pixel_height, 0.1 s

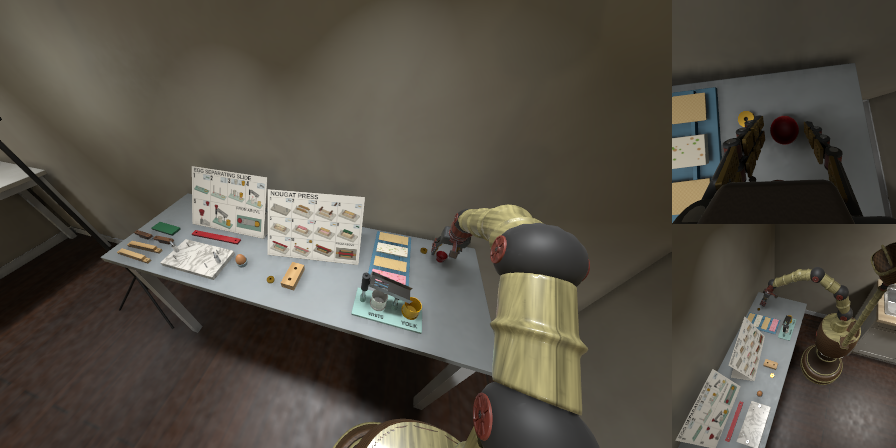R 470 747 642, 13 94 33, 93 0 -36, 64. Camera 808, 0 67 74, 100 0 0

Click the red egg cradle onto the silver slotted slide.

R441253043500500500498
